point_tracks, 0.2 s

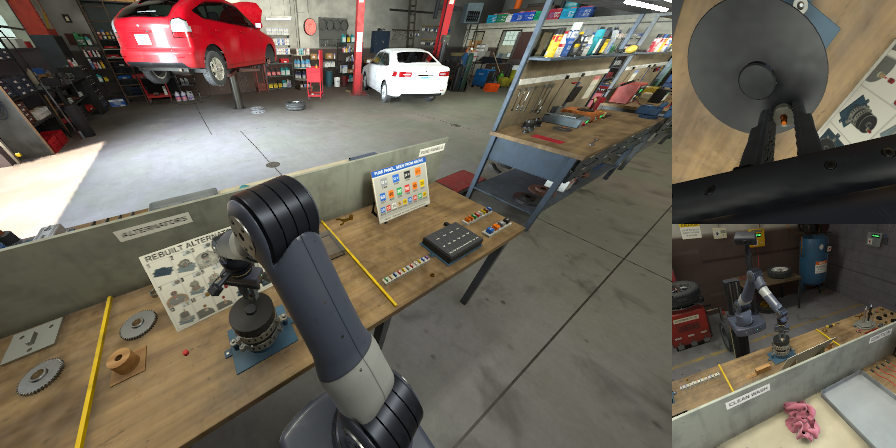R -271 227 713, 0 78 63, -99 -10 12, 21. Base. Camera 821, 0 -78 -63
0: (239.9, 269.8, 0.637)
1: (255.9, 295.2, 0.710)
2: (243.9, 293.4, 0.715)
base: (0.000, 0.000, 0.000)

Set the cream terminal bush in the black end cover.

0: (240.5, 271.1, 0.641)
1: (253.3, 295.7, 0.715)
2: (247.4, 294.8, 0.718)
